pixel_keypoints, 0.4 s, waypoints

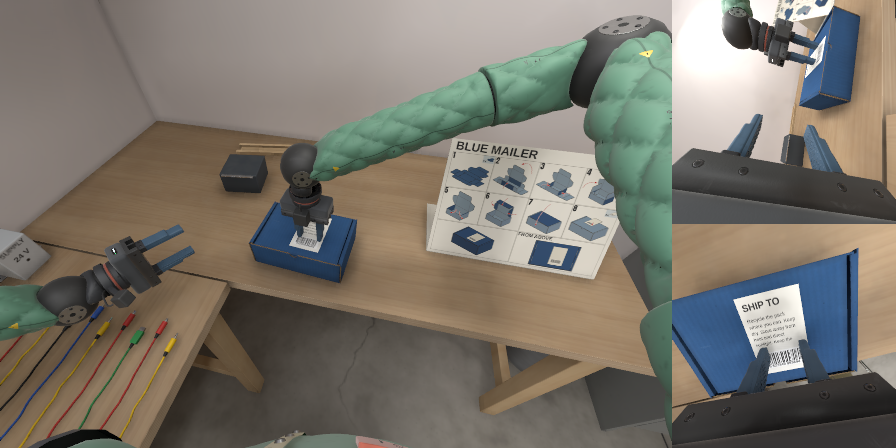R -65 24 728, 0 66 75, 96 22 -19, 41. L -332 38 630, 73 -48 49, -2 70 71, 59. Base. Head 2 48. Camera 655, 0 -66 -75

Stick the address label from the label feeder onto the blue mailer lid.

R466477480458523483482532482 L285572498353542499340506499 B500500500 E501500
